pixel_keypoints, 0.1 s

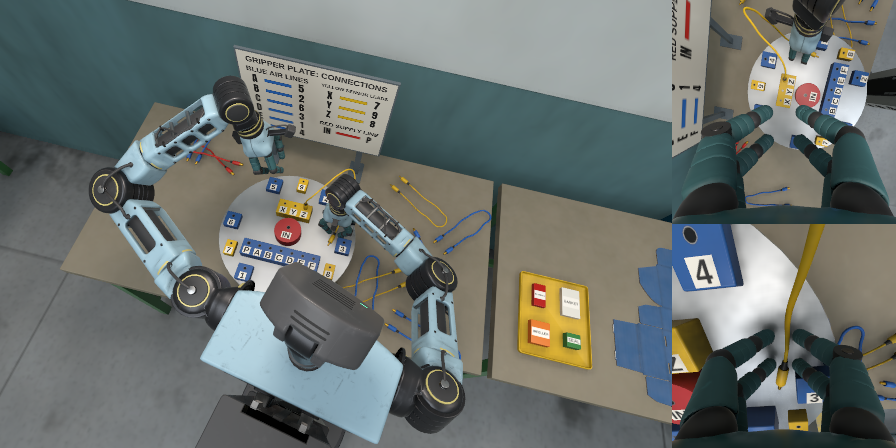R 2 10 1150, -7 41 91, 95 31 -7, 17, tips 19 -17 131, 19 17 131, -19 17 131, -19 -17 131. L -152 -150 921, 19 39 90, -4 92 -39, 23, tips 19 20 131, 19 -19 131, -19 -20 131, -19 19 131. Base. Camera 1939, 7 -41 -91

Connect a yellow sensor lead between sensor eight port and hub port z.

R503477500495502500504505500t500503500i500498500m500498500r500503500 L418362500436420498438394502t500500500i500499500m500500500r500500500 B500500500
